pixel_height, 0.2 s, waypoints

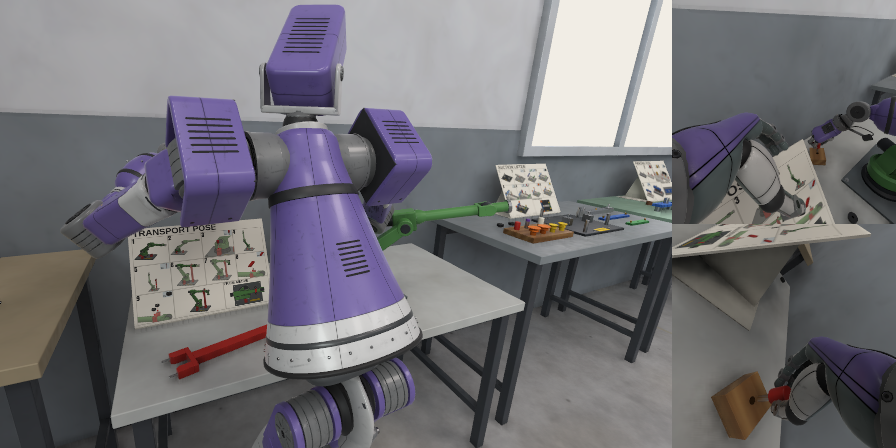R -148 510 1324, -2 91 42, -100 1 -6, 15, tips 15 30 124, 24 60 125, 6 59 125, -10 42 56. L -327 259 1061, 47 87 12, 10 8 -99, 69, tips 15 -4 124, 24 -87 125, 6 -89 125, -10 -40 66. Base. Camera 614, 1 29 96, 100 -4 0

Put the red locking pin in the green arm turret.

R293248120500498499485t502516495i499491497m500494497r500501500 L228202355500500500493t500495500i500503500m500505500r500500501 B500500500
